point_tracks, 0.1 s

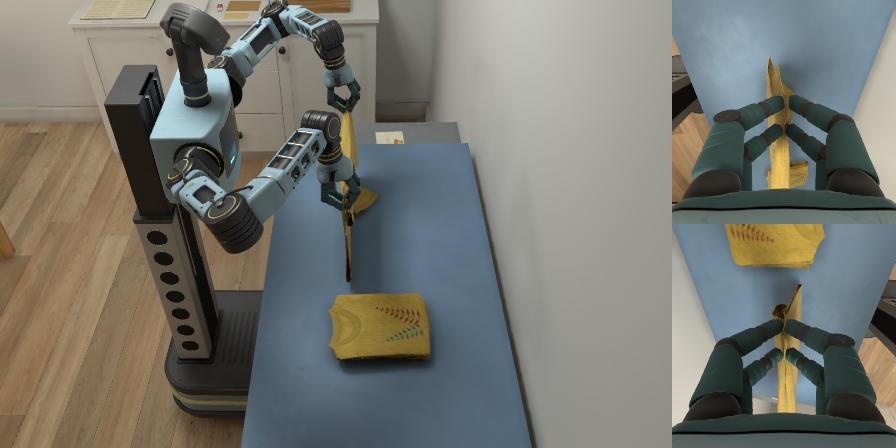R 19 -56 1532, 24 71 66, -97 16 18, 0, tips 18 -9 129, 19 7 129, -19 9 129, -19 -9 129. L 30 -341 1834, 23 71 66, 97 -16 -17, 0, tips 19 10 129, 19 -6 128, -19 -8 129, -19 9 130. Base. Camera 1290, -3 -73 -69
0: (331.0, 160.9, 1.453)
1: (347.1, 199.0, 1.531)
2: (339.0, 200.4, 1.534)
3: (0.018, -0.009, 0.129)
4: (0.019, 0.007, 0.129)
5: (-0.019, 0.009, 0.129)
6: (-0.019, -0.009, 0.129)
10: (335.7, 68.0, 1.755)
11: (348.9, 103.7, 1.833)
12: (342.0, 105.1, 1.836)
13: (0.019, 0.010, 0.129)
14: (0.019, -0.006, 0.128)
15: (-0.019, -0.008, 0.129)
16: (-0.019, 0.009, 0.130)
base: (0.000, 0.000, 0.000)

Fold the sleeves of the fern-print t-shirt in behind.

0: (326.0, 167.0, 1.465)
1: (339.0, 205.2, 1.544)
2: (330.7, 206.2, 1.547)
3: (0.019, 0.013, 0.116)
4: (0.019, -0.024, 0.106)
5: (-0.019, -0.024, 0.106)
6: (-0.019, 0.024, 0.106)
10: (331.3, 73.9, 1.766)
11: (342.0, 109.6, 1.846)
12: (335.2, 110.5, 1.849)
13: (0.019, -0.012, 0.117)
14: (0.019, 0.023, 0.107)
15: (-0.019, 0.024, 0.106)
16: (-0.019, -0.024, 0.106)
